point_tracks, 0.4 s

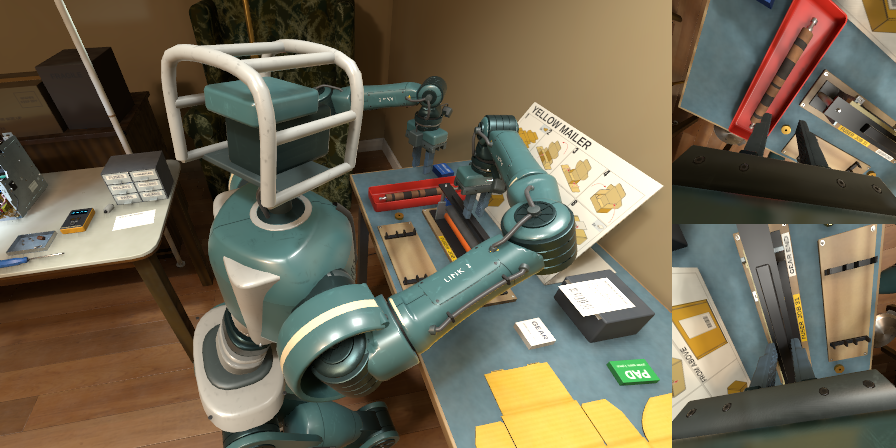R 328 -29 846, 3 75 66, -98 14 -11, 21. L 240 -163 999, 3 75 66, 49 56 -67, 35. Base. Camera 679, -3 -75 -66
0: (485.2, 167.8, 0.767)
1: (480.6, 209.7, 0.848)
2: (464.4, 212.0, 0.844)
10: (426.2, 125.1, 0.920)
11: (426.9, 169.5, 0.980)
12: (414.1, 160.6, 1.017)
base: (0.000, 0.000, 0.000)

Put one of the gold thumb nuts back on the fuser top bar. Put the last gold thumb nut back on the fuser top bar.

0: (480.0, 185.5, 0.713)
1: (479.1, 228.0, 0.795)
2: (455.0, 231.5, 0.789)
10: (415.7, 134.8, 0.899)
11: (420.5, 176.5, 0.970)
12: (400.5, 173.0, 0.986)
